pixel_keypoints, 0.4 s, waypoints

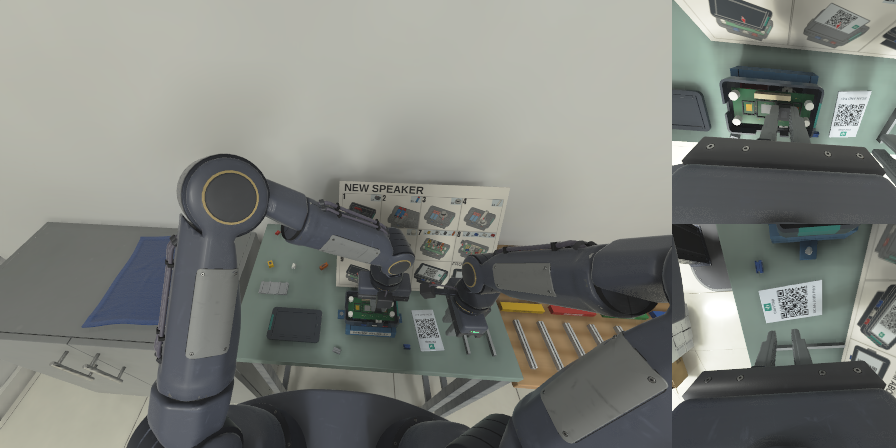R 265 236 631, 0 68 73, 3 -73 68, 21. L 105 202 672, 0 68 73, 100 5 -5, 15. Base. Camera 695, 0 -68 -73

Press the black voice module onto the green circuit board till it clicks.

R630613500 L547583502551622501531620502 B500500500
